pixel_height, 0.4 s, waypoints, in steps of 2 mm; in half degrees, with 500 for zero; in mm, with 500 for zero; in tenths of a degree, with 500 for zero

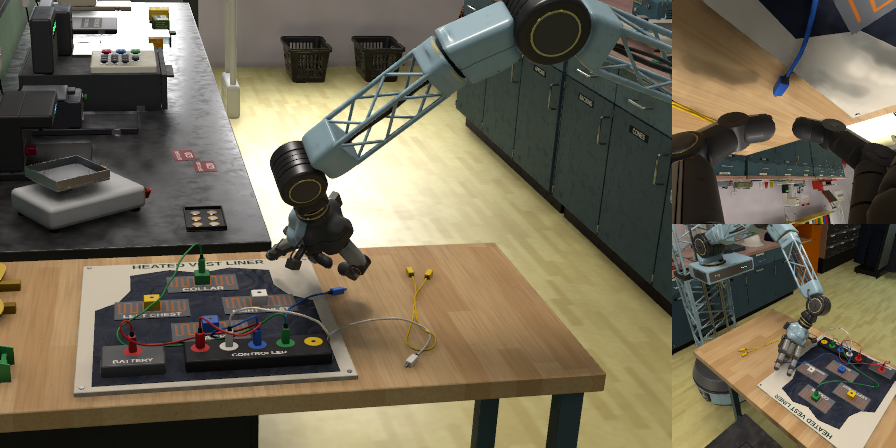R 28 784 1794, 25 82 51, -83 -9 55, 15, tips 0 -21 158, 30 124 157, 0 18 160, -30 124 157. Base. Camera 1701, 1 36 93, 100 -4 0

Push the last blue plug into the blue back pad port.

R335275449498517502501t500500500i500500501m500500500r500500500 B500500500
